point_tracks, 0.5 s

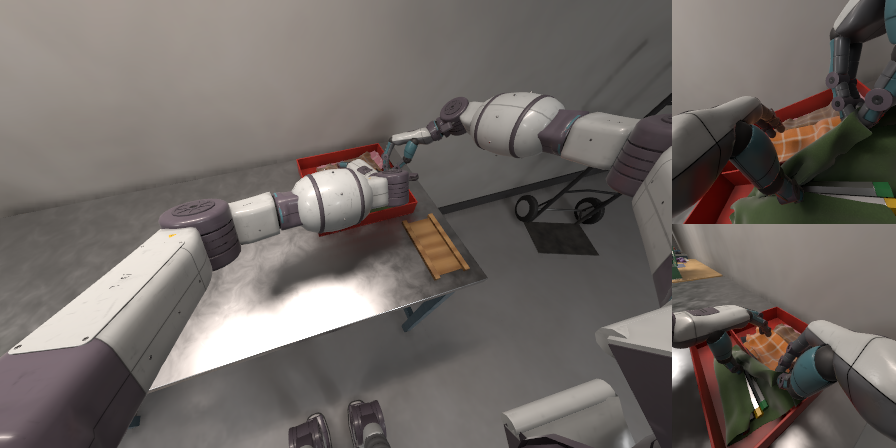R 196 -190 845, -31 83 46, -80 -49 35, 0, tips 22 54 151, 32 70 154, 6 67 153. L 66 -136 848, -14 28 95, 56 81 -16, 100, tips 21 3 153, 30 -118 155, 6 -118 155. Base. Head -14 54. Camera 673, 0 -58 -81
0: (405.4, 135.4, 0.789)
1: (392.8, 170.5, 0.841)
2: (387.8, 168.2, 0.848)
3: (0.022, 0.054, 0.151)
4: (0.032, 0.070, 0.154)
5: (0.006, 0.067, 0.153)
10: (362.2, 167.9, 0.734)
11: (363.6, 198.3, 0.839)
12: (344.1, 171.6, 0.858)
13: (0.021, 0.003, 0.153)
14: (0.030, -0.118, 0.155)
15: (0.006, -0.118, 0.155)
base: (0.000, 0.000, 0.000)
head: (-0.250, 0.951)

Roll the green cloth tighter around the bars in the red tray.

0: (405.4, 135.4, 0.789)
1: (392.8, 170.5, 0.842)
2: (387.8, 168.2, 0.848)
3: (0.025, 0.077, 0.140)
4: (0.029, 0.049, 0.145)
5: (0.007, 0.059, 0.149)
10: (361.7, 166.5, 0.738)
11: (363.0, 196.7, 0.843)
12: (343.9, 170.5, 0.861)
13: (0.021, 0.001, 0.153)
15: (0.006, -0.119, 0.155)
head: (-0.248, 0.951)
